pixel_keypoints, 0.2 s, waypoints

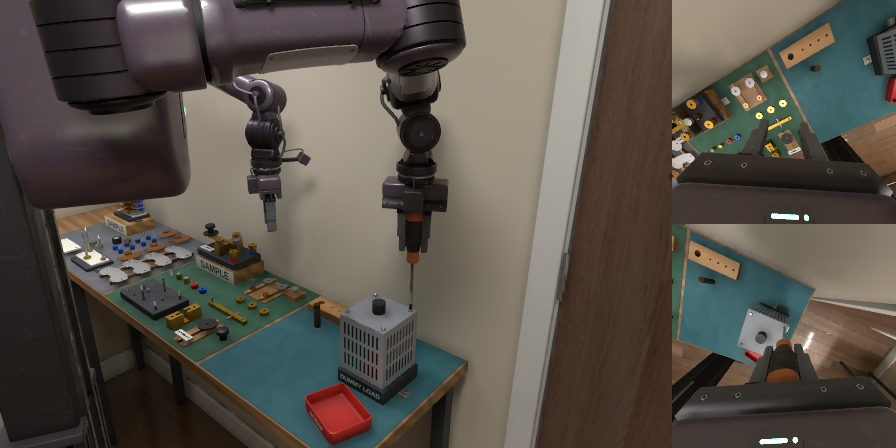R 141 37 894, 2 93 35, 97 7 -24, 29. L -153 -4 1143, 1 93 36, 24 34 -91, 44. Base. Camera 647, -1 -93 -36

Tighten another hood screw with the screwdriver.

R578436500570529497581531504 L431422500 B500500500
